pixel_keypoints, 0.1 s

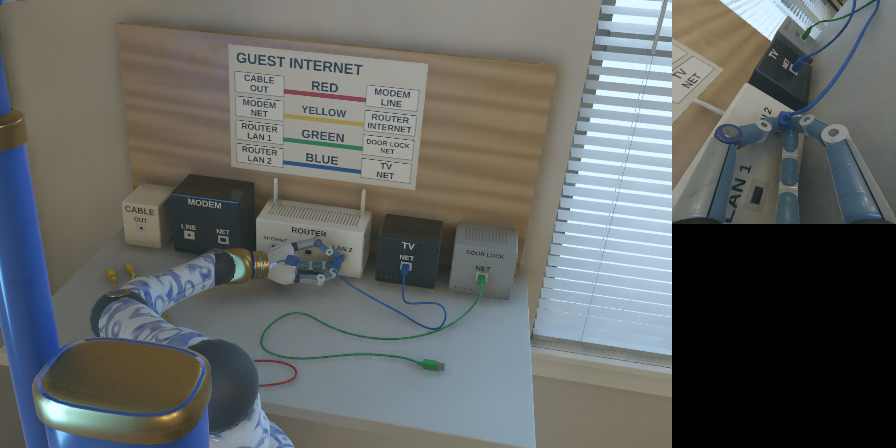R -6 80 1551, 94 -3 33, -10 92 37, 8, tips 0 -15 147, 12 5 146, 3 7 140. Base. Camera 848, 4 -88 -47

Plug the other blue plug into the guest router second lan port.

R443557505498541504496567507t500528483i468483475m514483483 B500500500
